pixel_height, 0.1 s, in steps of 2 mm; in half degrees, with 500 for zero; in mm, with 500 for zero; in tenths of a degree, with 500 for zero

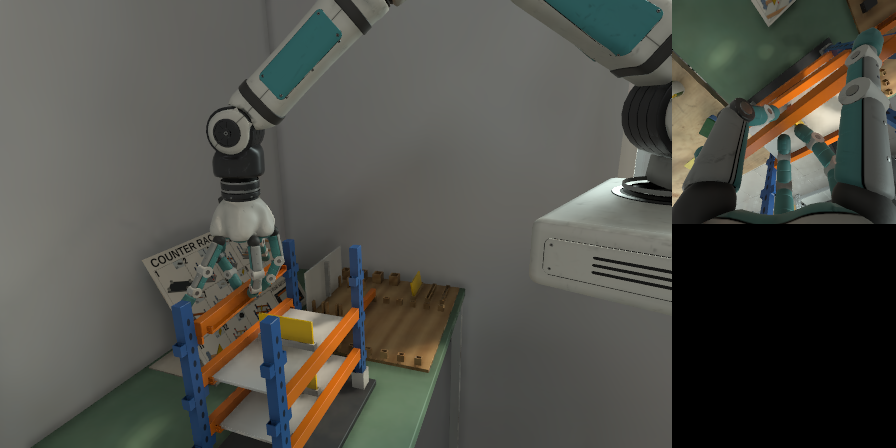R -162 277 659, -5 100 4, 91 6 -41, 28, tips 0 -22 146, 103 -33 137, 13 18 146, -13 18 146, -105 -34 136. Base. Camera 1368, -1 26 96, 100 5 0

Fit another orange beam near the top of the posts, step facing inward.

R246275552500500500501i511496491m500500500r500500500l495499496
